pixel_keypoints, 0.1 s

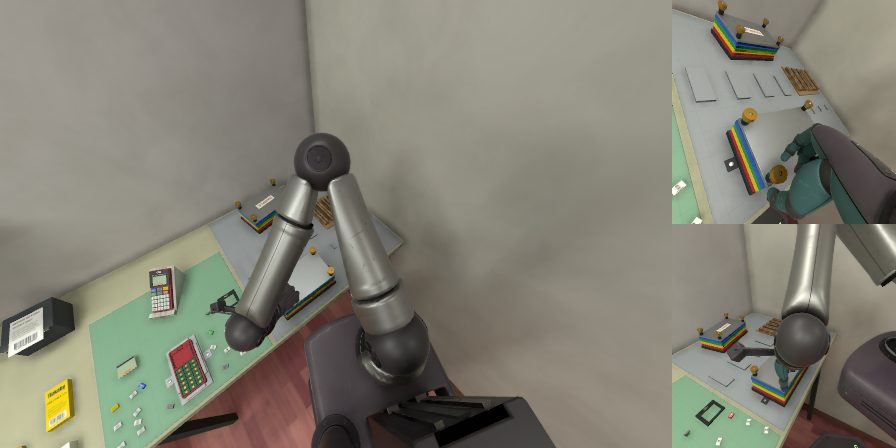R -159 241 671, -1 61 79, 27 -76 58, 24, tips 15 19 124, 15 74 126, 6 43 69, -10 41 61, -22 40 54. Base. Camera 1640, 0 -61 -80

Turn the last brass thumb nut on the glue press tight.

R438596500444627504448610496t500500500i500500500m500500503r500500502l501499503 B500500500
